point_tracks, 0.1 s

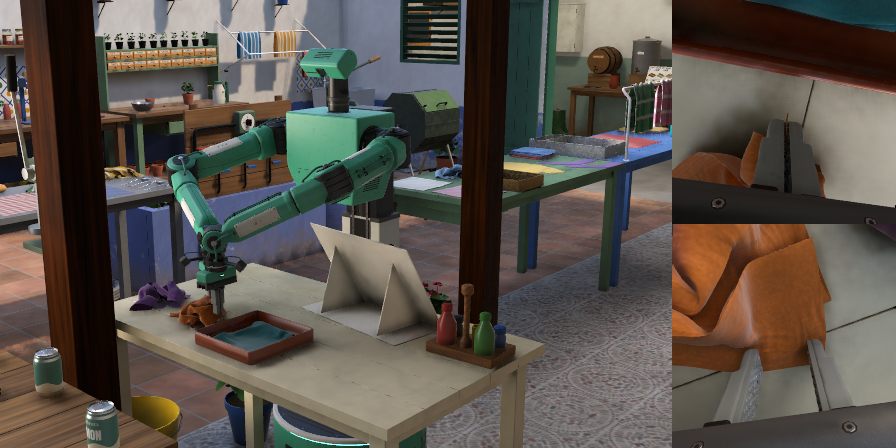R -376 240 2695, 1 97 24, -58 -19 79, 36. L -339 246 2497, 2 97 23, -67 19 -71, 2. Base. Camera 887, -1 -97 -24
0: (212.6, 263.2, 2.666)
1: (218.5, 302.5, 2.673)
2: (210.1, 297.8, 2.718)
10: (215.3, 268.3, 2.469)
11: (214.5, 309.2, 2.489)
12: (220.4, 307.2, 2.505)
base: (0.000, 0.000, 0.000)

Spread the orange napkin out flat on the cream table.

0: (212.9, 264.4, 2.667)
1: (218.7, 303.7, 2.674)
2: (210.3, 298.9, 2.719)
10: (215.2, 268.4, 2.469)
11: (214.7, 309.2, 2.490)
12: (220.0, 307.4, 2.504)
